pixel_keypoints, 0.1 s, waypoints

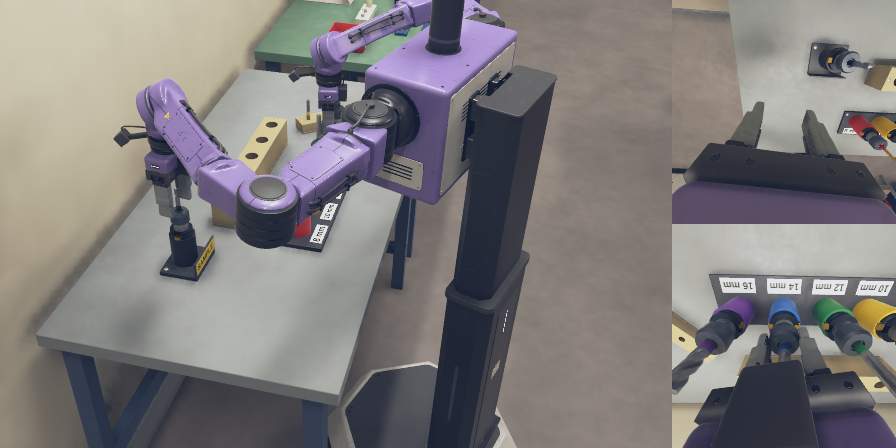R -20 -254 1987, -2 80 60, -3 60 -80, 41. L -309 -43 1479, -2 80 60, 36 -55 75, 55. Base. Camera 1125, 1 -80 -60

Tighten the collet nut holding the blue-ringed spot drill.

R492289500495351490488354510 L333385500349450500330481500 B500500500
